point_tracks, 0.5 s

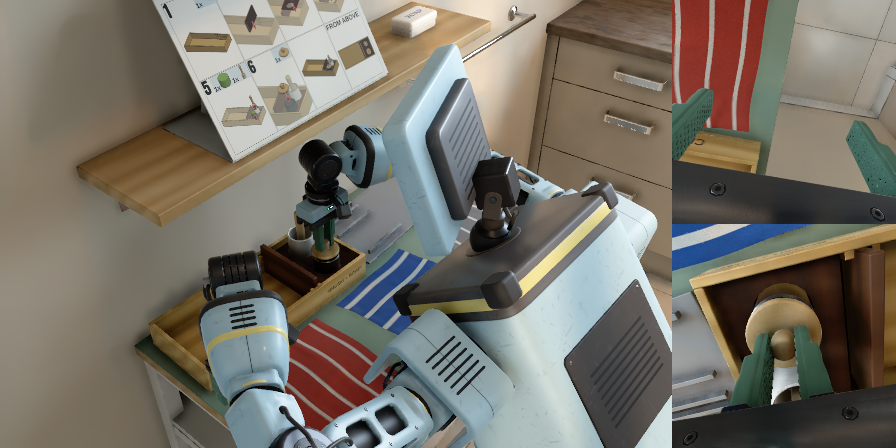R -25 41 1502, 3 80 60, -69 45 -57, 18. L -134 241 1106, 4 79 61, -69 46 -56, 110. Base. Camera 1052, -4 -79 -61
0: (321.1, 196.6, 1.430)
1: (329.6, 237.7, 1.513)
2: (317.4, 245.9, 1.491)
10: (242.4, 320.2, 1.033)
11: (219.7, 397.4, 1.070)
12: (281.1, 350.2, 1.142)
base: (0.000, 0.000, 0.000)

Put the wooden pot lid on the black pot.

0: (321.3, 199.7, 1.434)
1: (328.3, 241.5, 1.515)
2: (319.1, 247.7, 1.498)
